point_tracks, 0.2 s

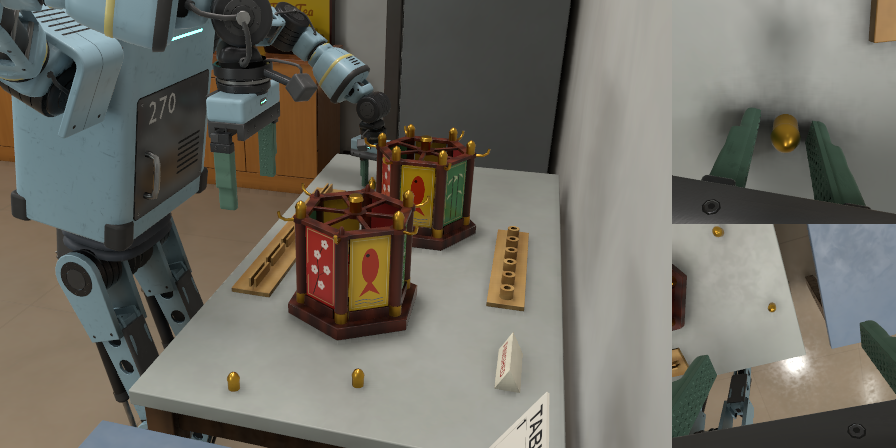R -110 -53 880, 0 91 41, -30 39 -87, 110. L 98 -110 1858, 1 91 41, -82 -23 53, 36. Base. Camera 690, 0 -91 -42
0: (243.2, 87.8, 0.830)
1: (268.1, 164.9, 0.936)
2: (225.8, 200.0, 0.824)
10: (372.1, 139.2, 1.808)
11: (362.6, 180.0, 1.873)
12: (380.2, 184.2, 1.843)
base: (0.000, 0.000, 0.000)

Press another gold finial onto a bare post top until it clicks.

0: (243.0, 87.9, 0.830)
1: (268.2, 164.9, 0.936)
2: (225.8, 200.1, 0.824)
10: (372.0, 139.2, 1.808)
11: (368.2, 181.3, 1.863)
12: (374.5, 182.8, 1.853)
